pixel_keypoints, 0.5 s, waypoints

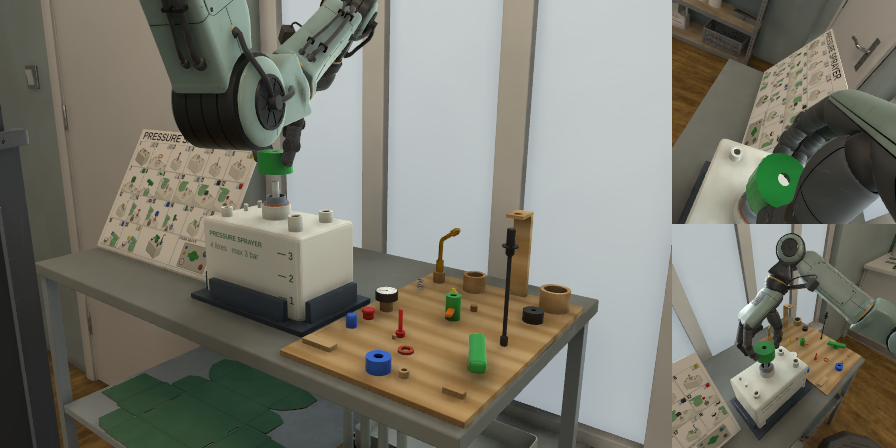R -102 -119 986, -13 98 14, -62 -19 76, 51, tips 19 21 149, 31 90 150, 8 91 150, -14 52 67. Base. Camera 385, -1 -97 -24

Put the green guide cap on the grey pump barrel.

R446303503449412510431406499t501519497i499490499m500491498r500500500 B500500500
